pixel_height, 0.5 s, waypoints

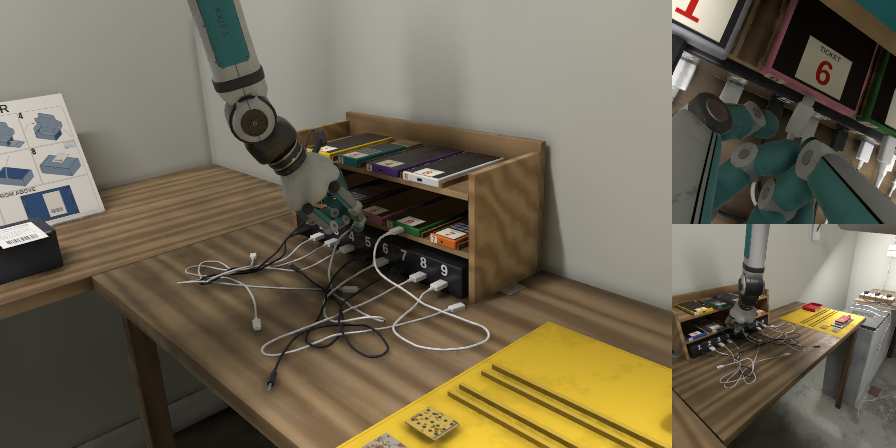R -8 380 1034, 53 82 24, 25 12 -96, 19, tips 0 -20 143, -21 7 90, 12 16 147, 12 1 116, 10 -10 115. Base. Camera 459, -2 34 94, 100 7 0

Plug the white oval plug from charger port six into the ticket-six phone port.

R347225077500500500496t500503502i501499503m498498500r499496496l502504496 B500500500
